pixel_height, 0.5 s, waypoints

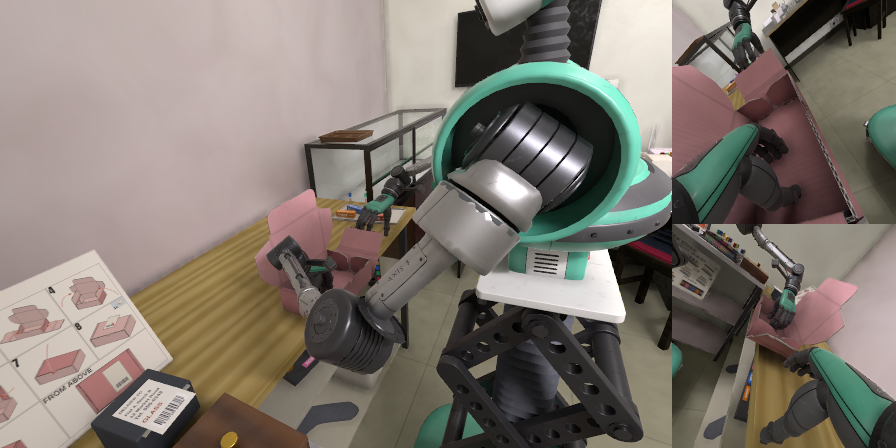R 82 506 1002, -22 96 -20, -71 -29 -63, 91, tips 15 -6 124, 21 100 125, 4 100 125, -13 100 122, -28 100 105. L -95 546 737, 0 100 0, -40 0 -91, 48, tips 15 -15 124, 21 -78 125, 4 -77 125, -13 -78 122, -27 -80 109. Base. Camera 563, -4 41 91, 99 10 0

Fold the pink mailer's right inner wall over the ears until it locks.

R361230103495485505475t500513500i500486500m500488500r500488500l500490504 L321300008498500499504t501503500i500500500m499497501r500500500l500500500 B500500500
